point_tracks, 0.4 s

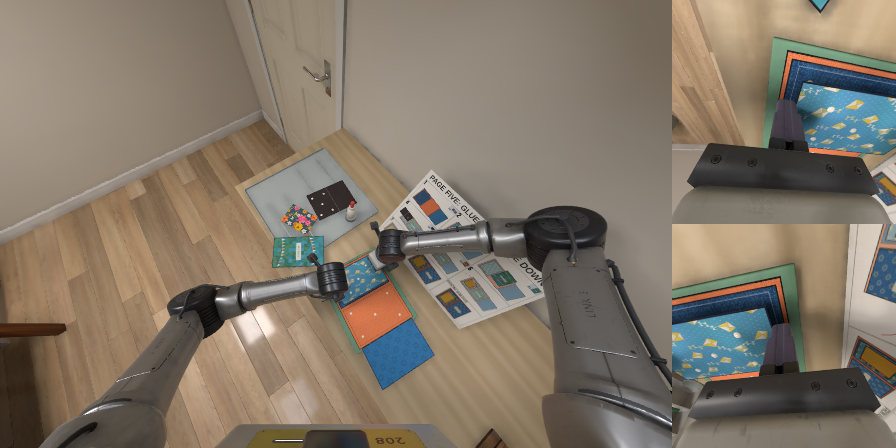R 153 130 764, 1 41 91, 88 -43 18, 0. L -11 212 728, -1 41 91, 88 -42 20, 0. Base. Head 0 66. Camera 802, 0 -41 -91
0: (387.0, 250.6, 0.655)
1: (377.5, 262.4, 0.762)
2: (382.5, 259.7, 0.766)
10: (331.6, 281.8, 0.618)
11: (334.3, 286.8, 0.730)
12: (328.8, 289.7, 0.726)
base: (0.000, 0.000, 0.000)
head: (-0.001, 1.149)

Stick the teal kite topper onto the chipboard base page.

0: (386.2, 251.1, 0.657)
1: (376.5, 262.9, 0.765)
2: (381.5, 260.2, 0.768)
10: (331.9, 281.3, 0.622)
11: (334.9, 286.3, 0.733)
12: (329.5, 289.3, 0.729)
